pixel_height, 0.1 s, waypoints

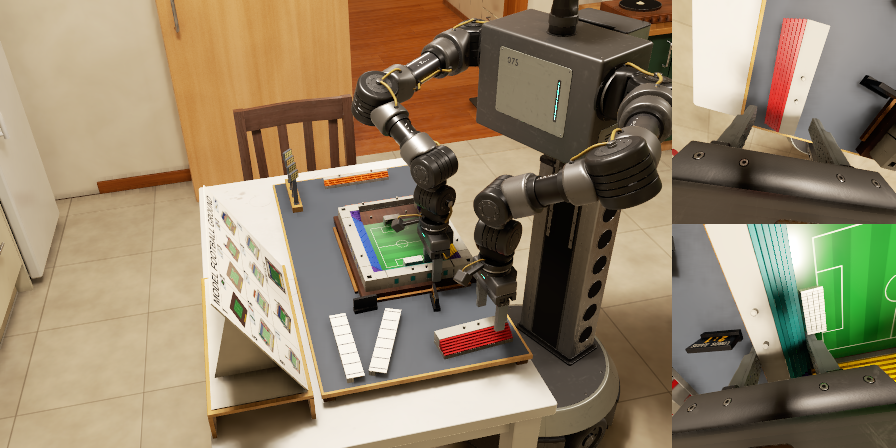R 176 1021 1304, 0 100 0, -19 0 98, 56. L 274 981 1091, 0 100 0, -28 0 96, 72. Base. Camera 1090, -3 56 83, 100 6 0

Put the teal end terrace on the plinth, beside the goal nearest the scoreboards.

R431268069500500500490 L489317094 B500500500
